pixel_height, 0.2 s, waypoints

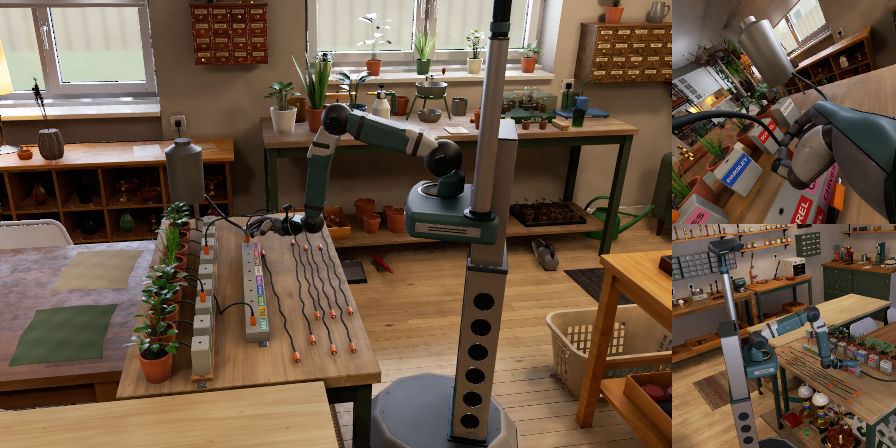R -302 827 1857, -86 29 -43, -43 5 90, 0, tips 17 37 106, 19 53 109, 6 45 62. Base. Camera 909, 0 39 92, 100 -1 0

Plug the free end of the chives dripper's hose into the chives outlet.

R244234077499501504501t502508496i502491495m500500500 B500500500
